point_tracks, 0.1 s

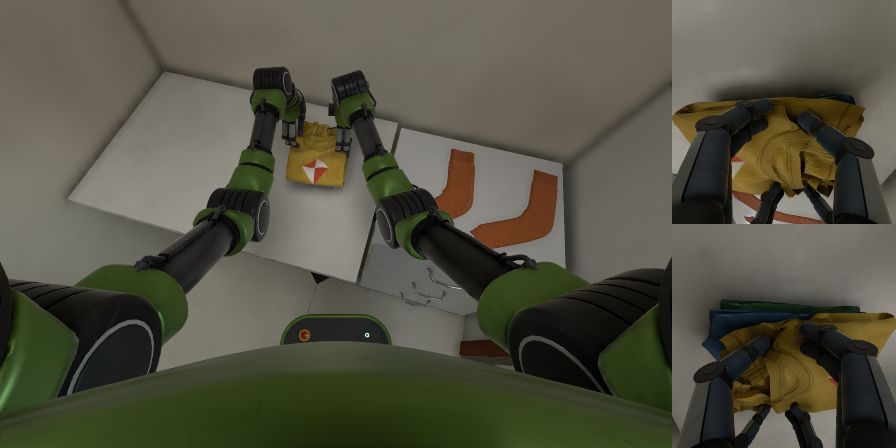R 16 -258 906, -7 53 84, 1 85 -53, 32, tips 0 -24 145, 12 25 147, -12 25 146. L -125 -276 916, 2 53 85, 33 -80 49, 30, tips 0 24 146, 12 -21 147, -12 -24 147. Base. Camera 1572, 0 -40 -92
0: (343.8, 108.5, 0.805)
1: (340.0, 135.9, 0.920)
2: (340.4, 147.3, 0.893)
3: (0.000, -0.024, 0.145)
4: (0.012, 0.025, 0.147)
5: (-0.012, 0.025, 0.146)
10: (290.4, 103.5, 0.814)
11: (299.0, 131.6, 0.928)
12: (292.8, 141.8, 0.903)
13: (0.000, 0.024, 0.146)
14: (0.012, -0.021, 0.147)
15: (-0.012, -0.024, 0.147)
base: (0.000, 0.000, 0.000)

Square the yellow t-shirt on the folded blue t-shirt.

0: (343.6, 108.2, 0.805)
1: (339.9, 132.9, 0.926)
2: (340.3, 148.0, 0.892)
3: (0.000, -0.034, 0.145)
4: (0.012, 0.029, 0.147)
5: (-0.012, 0.033, 0.146)
10: (290.7, 103.3, 0.815)
11: (300.6, 128.9, 0.934)
12: (292.5, 142.9, 0.903)
13: (0.000, 0.034, 0.145)
14: (0.012, -0.027, 0.147)
15: (-0.012, -0.034, 0.146)
